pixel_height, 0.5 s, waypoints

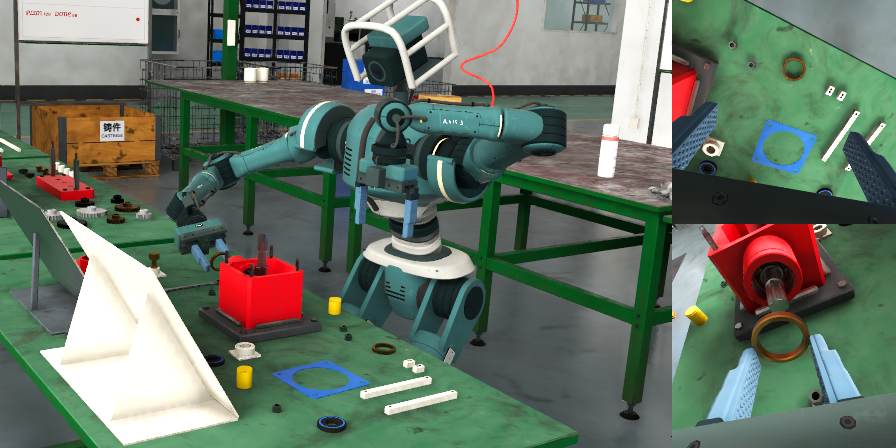R -235 576 2010, 51 42 -75, -85 15 -50, 45. L 113 400 1721, -1 100 1, 72 2 -70, 110. Base. Camera 654, 1 23 97, 100 -6 0

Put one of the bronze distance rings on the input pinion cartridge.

R217263080482494510490 L383224253 B500500500
